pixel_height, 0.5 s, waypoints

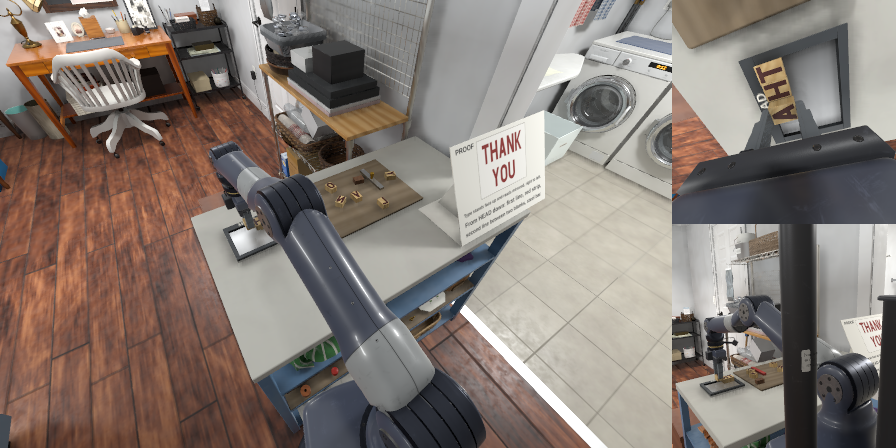R -268 634 607, 0 100 1, 52 1 -85, 35. Base. Head -12 47. Camera 687, 0 73 68, 100 0 0

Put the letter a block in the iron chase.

R248222041500500500465 B500500500 E501500
